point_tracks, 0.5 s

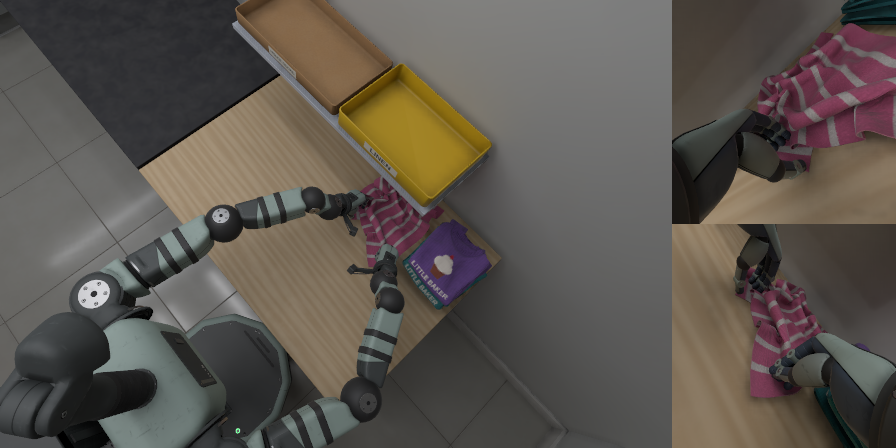R 131 101 1169, -15 21 97, 47 -84 25, 0, tips 12 40 104, 19 40 105, 5 40 104, -10 38 102. L 68 -42 1213, 8 37 92, -65 72 -24, 33, tips 13 -16 105, 17 -62 105, 3 -62 105, -10 -62 102. Base. Camera 1963, 6 -32 -95
0: (389.0, 250.8, 1.053)
1: (376.4, 259.0, 1.167)
2: (379.3, 253.3, 1.172)
3: (0.012, 0.040, 0.104)
4: (0.019, 0.040, 0.105)
5: (0.005, 0.040, 0.104)
6: (-0.010, 0.038, 0.102)
10: (355.3, 192.8, 1.102)
11: (351.0, 215.7, 1.207)
12: (361.7, 203.8, 1.219)
13: (0.013, -0.016, 0.105)
14: (0.017, -0.062, 0.105)
15: (0.003, -0.062, 0.105)
16: (-0.010, -0.062, 0.102)
base: (0.000, 0.000, 0.000)

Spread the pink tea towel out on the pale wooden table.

0: (385.6, 264.4, 1.044)
1: (373.0, 271.5, 1.158)
2: (376.0, 265.7, 1.163)
3: (0.016, 0.069, 0.088)
4: (0.015, 0.022, 0.095)
5: (0.004, 0.033, 0.101)
6: (-0.010, 0.039, 0.102)
10: (355.2, 193.1, 1.104)
11: (350.9, 215.9, 1.209)
12: (361.7, 203.9, 1.222)
13: (0.012, -0.016, 0.105)
